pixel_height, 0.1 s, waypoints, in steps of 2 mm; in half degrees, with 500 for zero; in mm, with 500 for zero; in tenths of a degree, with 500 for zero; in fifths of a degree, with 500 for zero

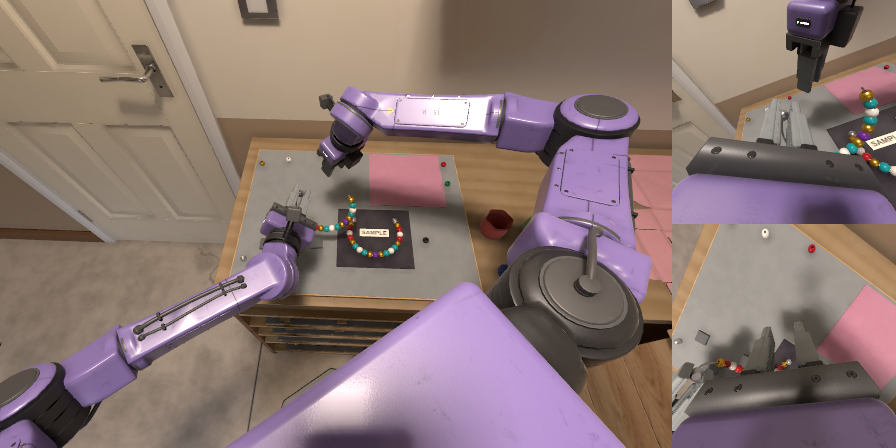R -6 554 506, -20 94 28, 76 -3 65, 30. L -77 533 407, 16 15 98, 86 47 -21, 13. Base. Head -32 58. Camera 1503, 0 85 53, 100 0 0

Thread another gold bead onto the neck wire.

R329158464501500501500 L299194484499498494487
